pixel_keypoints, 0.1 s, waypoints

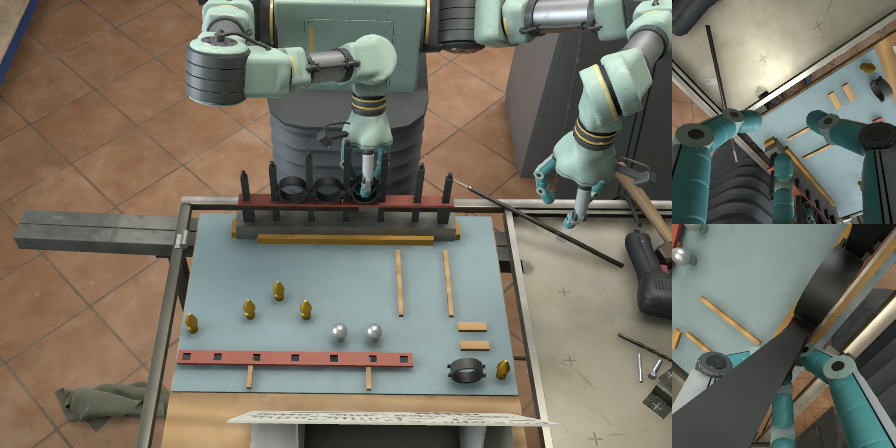R 53 -68 1402, -2 87 50, -4 -50 87, 1, tips 0 -13 146, 7 2 147, -5 1 147. L 368 -30 1209, -1 64 77, -8 77 -64, 46, tips 0 31 147, 27 -16 147, -26 -16 146. Base. Camera 1186, 0 -64 -77

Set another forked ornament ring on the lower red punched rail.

R530352498528445500527439497t500501499i496499497m505499497 L749391500732496499727446502t500500500i500500499m500500500 B501500500
